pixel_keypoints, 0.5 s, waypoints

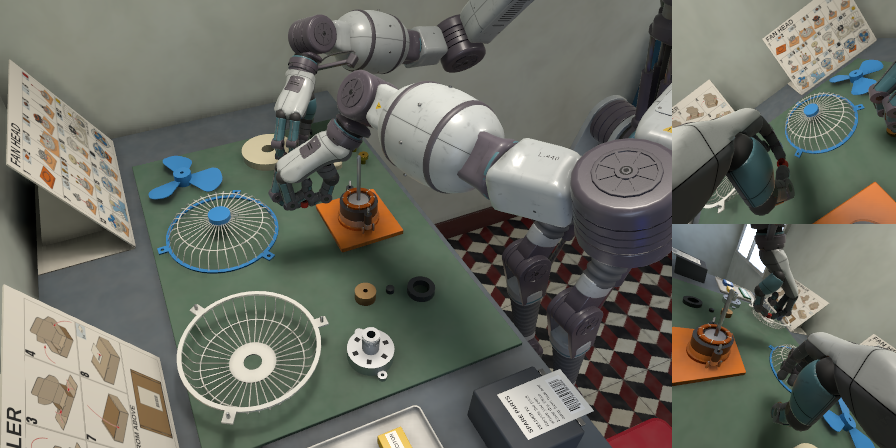R -89 -162 1269, -5 85 52, -39 46 -80, 40, tips 21 28 153, 33 88 155, 9 88 155. L -60 -31 1093, 1 74 68, 95 -21 22, 2, tips 25 -42 133, 27 -73 135, 9 -55 79. Base. Camera 844, -2 -73 -68

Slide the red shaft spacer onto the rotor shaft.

R460311500466381502452398498t500500500i500500500m500499500 L523315517526396513518395519t501496498i501504498m500500500 B500500500
